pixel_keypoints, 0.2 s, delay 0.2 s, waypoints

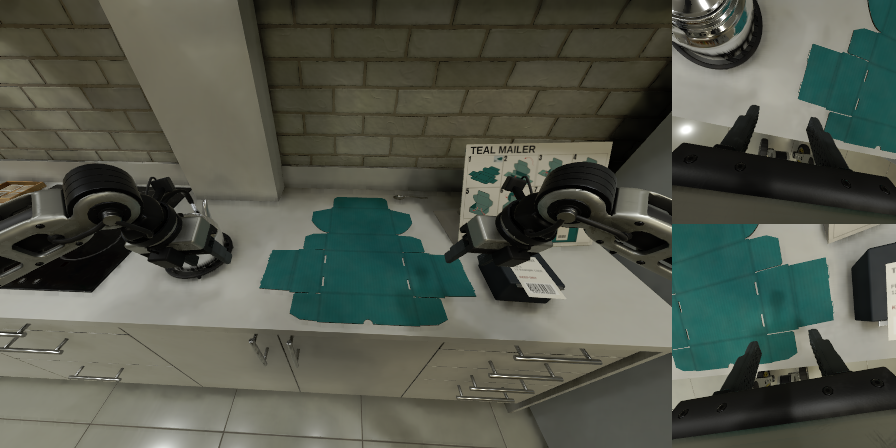R 262 67 447, -10 49 87, 99 8 7, 60. L -253 69 447, 10 48 87, 99 -8 -7, 60. Base. Head 0 41. Camera 1324, 0 -75 -66

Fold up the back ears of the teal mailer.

R622474846582520759612524753 L412486790448521731417524728 B500500500 E503499
